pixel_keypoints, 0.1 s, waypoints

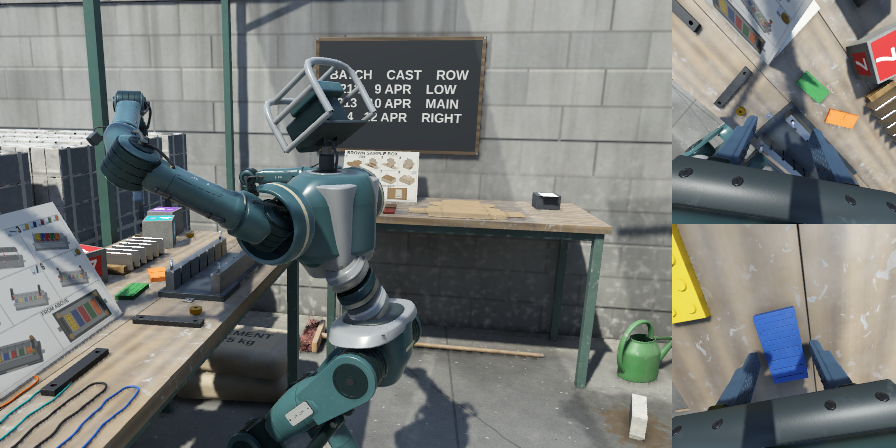R -317 32 1922, -1 98 21, -99 -3 11, 61. L -477 -72 1236, -1 98 21, -42 -20 88, 64. Base. Camera 475, 2 -98 -21

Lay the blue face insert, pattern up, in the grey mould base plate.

R414470502425517502404516502 L297378501300450500303457500 B499500500
